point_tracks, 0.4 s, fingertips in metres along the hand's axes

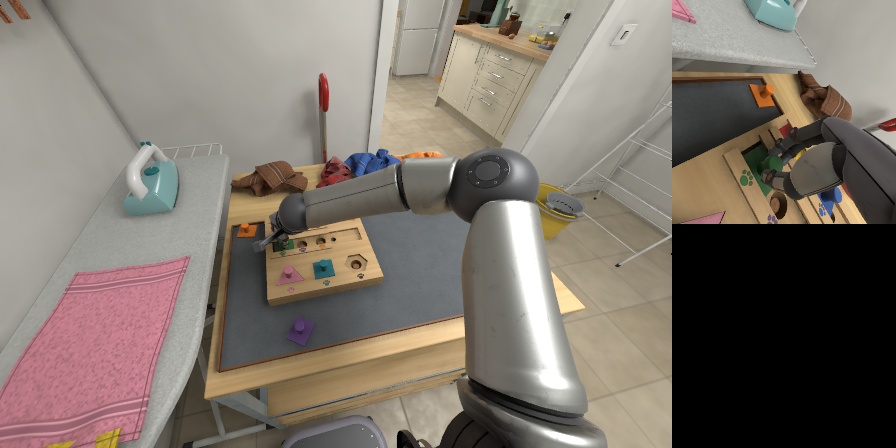R -136 40 623, -4 68 73, -50 -65 57, 13, tips 13 24 104, 20 50 106, 5 51 105, -8 36 47. Base. Head -12 47. Camera 1401, 0 -68 -73
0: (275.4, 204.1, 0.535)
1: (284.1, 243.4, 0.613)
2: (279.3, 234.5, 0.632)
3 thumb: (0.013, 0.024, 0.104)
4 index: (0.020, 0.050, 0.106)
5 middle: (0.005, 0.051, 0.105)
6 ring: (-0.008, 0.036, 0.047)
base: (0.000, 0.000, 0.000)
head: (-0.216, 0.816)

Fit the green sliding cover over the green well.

0: (272.8, 204.7, 0.535)
1: (282.2, 244.5, 0.612)
2: (276.8, 234.5, 0.633)
3 thumb: (0.012, 0.022, 0.105)
4 index: (0.020, 0.053, 0.106)
5 middle: (0.005, 0.053, 0.105)
